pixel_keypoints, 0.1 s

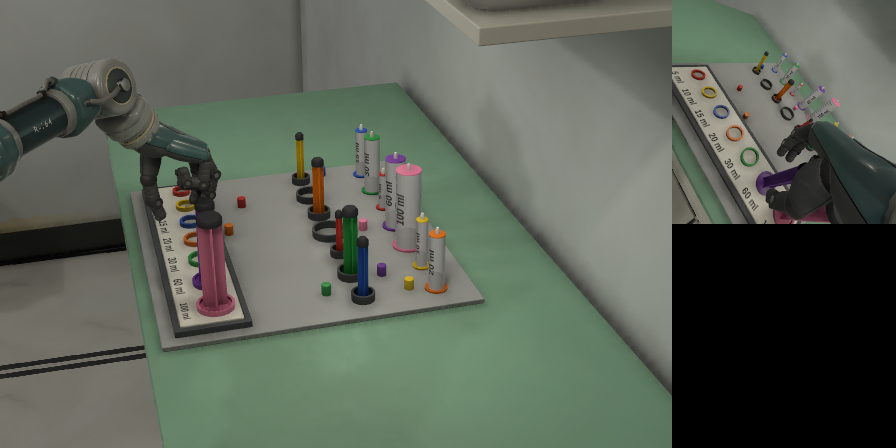R -212 -27 1516, 3 89 46, 77 -31 55, 44, tips 15 17 125, 24 76 125, 6 77 126, -10 41 62, -21 39 55. Camera 805, -2 -89 -46

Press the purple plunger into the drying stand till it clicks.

R333357500319490500362468501t500500500i500500500m500501499r500500503l500500502
